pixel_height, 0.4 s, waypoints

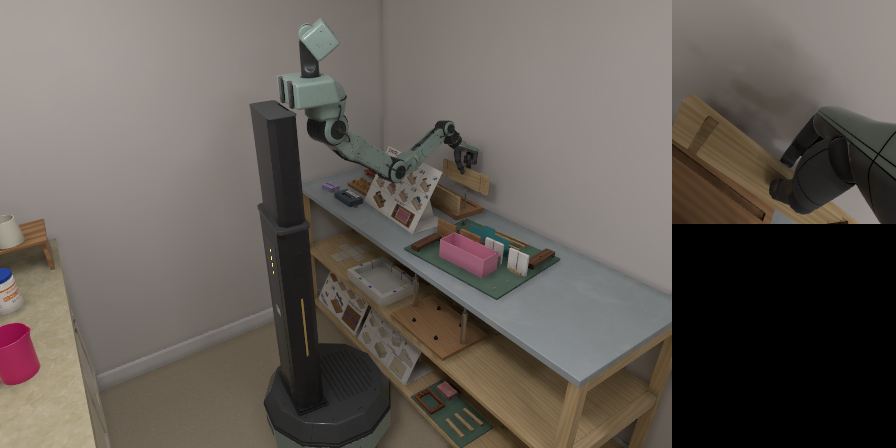R 564 886 2169, 9 99 -6, 88 -5 47, 2, tips 19 40 148, 22 68 150, 8 54 76, -14 51 68. Base. Camera 1080, -2 47 88, 100 5 0

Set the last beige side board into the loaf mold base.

R457176133500504501498t502518494i503482493m500499500r500500500 B500500499
